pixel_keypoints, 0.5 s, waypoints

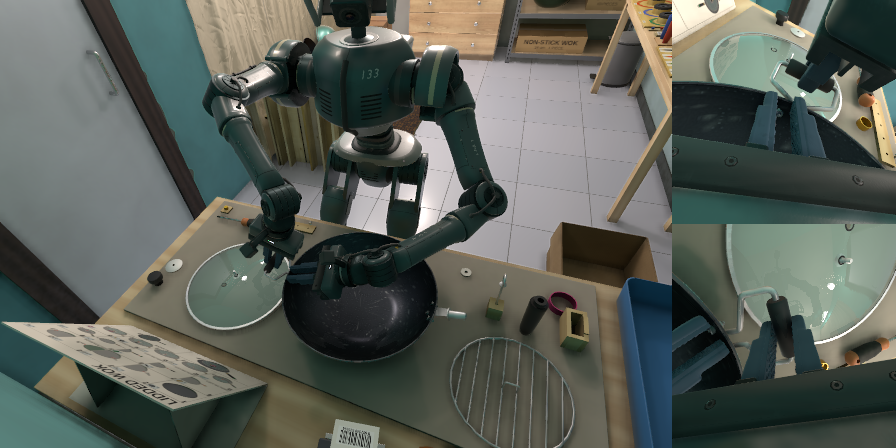R -149 86 853, -20 61 76, -90 -43 10, 17. L -95 115 824, -88 12 46, 19 -79 58, 15. Base. Camera 748, -10 -71 -69

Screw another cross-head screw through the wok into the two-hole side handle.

R441507499442555500434549498 L503559508455567485463589522 B500500500
